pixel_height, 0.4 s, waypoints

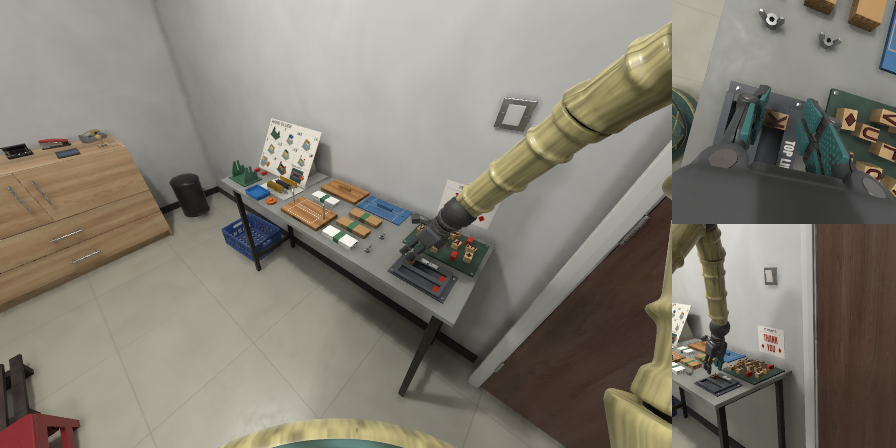R 263 582 607, -33 90 30, 67 -1 75, 45. Base. Camera 640, 0 61 79, 100 0 0

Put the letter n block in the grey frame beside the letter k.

R442229082526536521500 B500500500
